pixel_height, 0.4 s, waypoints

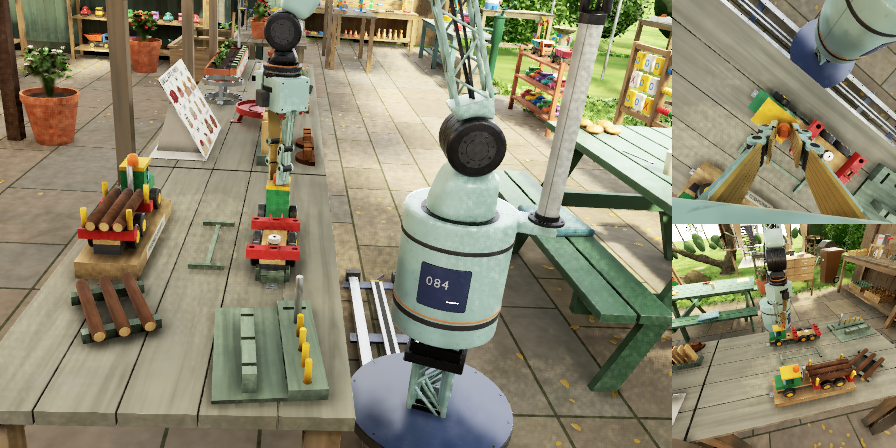R -103 499 1443, 0 100 0, 56 0 -83, 25. Base. Camera 667, 3 40 92, 100 -7 0

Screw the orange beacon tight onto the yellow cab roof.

R278171169500544500475 B500500500
